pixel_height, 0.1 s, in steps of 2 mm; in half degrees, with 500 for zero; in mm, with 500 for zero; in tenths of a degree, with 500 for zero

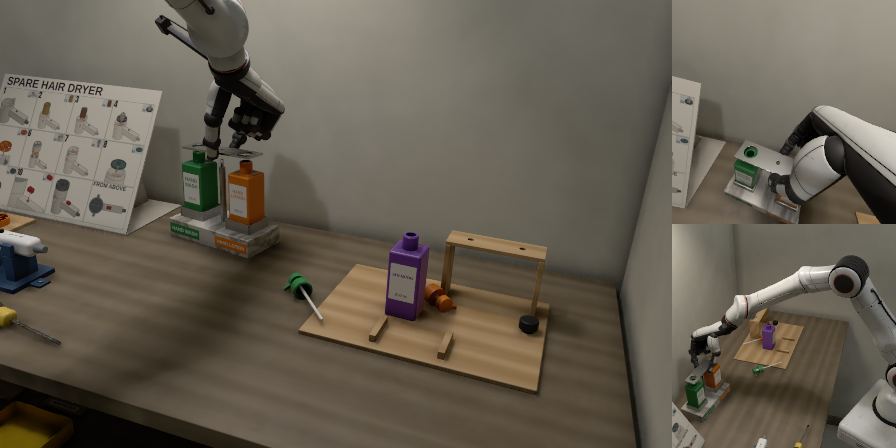R -196 295 1098, -30 94 18, 51 0 86, 22, tips 22 35 176, 21 94 178, 9 64 88, -15 61 79, -31 59 72. Base. Camera 1306, 1 37 93, 100 -4 0

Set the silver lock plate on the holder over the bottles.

R224147505500500501485t500509498i501491498m500500500r500500499l501500501
